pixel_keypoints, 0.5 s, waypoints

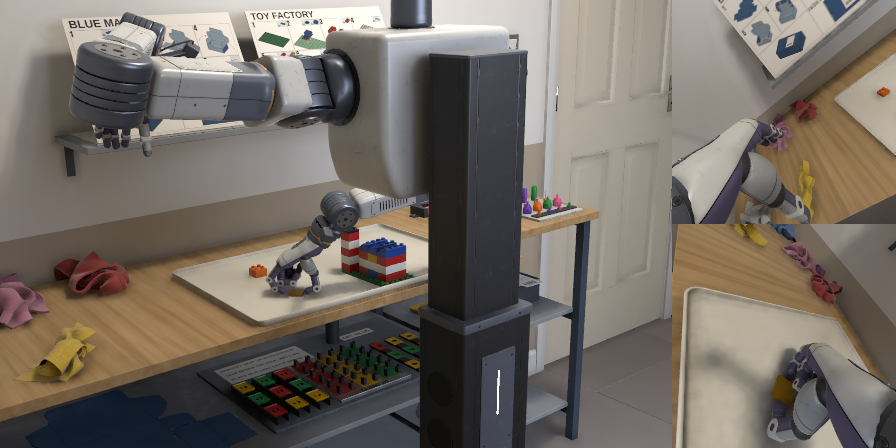R -92 162 1874, 3 96 27, -99 0 11, 27, tips 16 18 106, 16 76 107, 6 44 75, -10 40 66, -22 39 59. L -368 -143 1515, 3 96 27, 59 20 -78, 96, tips 15 12 123, 21 -106 124, 4 -106 125, -13 -107 122, -28 -104 102. Base. Camera 658, -3 -96 -27

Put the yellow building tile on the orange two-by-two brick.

R456529500467605500450605500t501505500i501491500m500500500r500500500l500500500 L293283500 B500500500
